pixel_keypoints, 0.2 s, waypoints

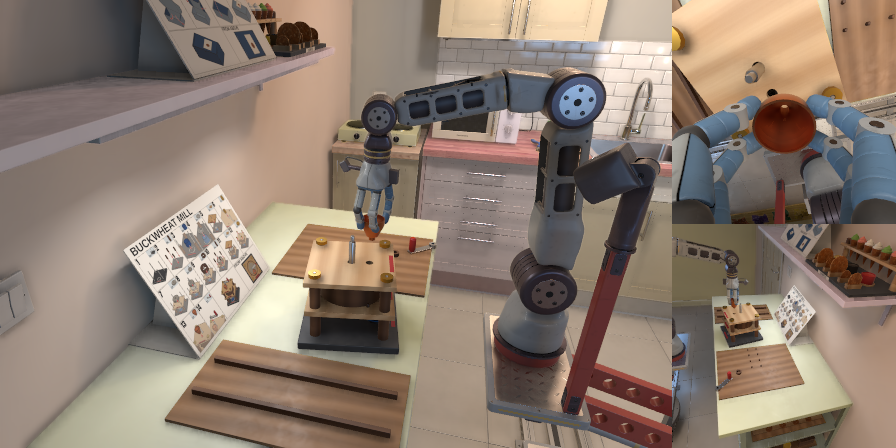R 88 -8 1096, -2 90 44, 47 -38 80, 38, tips 19 -27 147, 18 27 146, -18 28 146, -18 -26 146. Base. Camera 746, 1 -90 -43

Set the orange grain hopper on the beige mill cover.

R536447498530524502537513492t500513497i500483495m500483495r500516496 B500500500
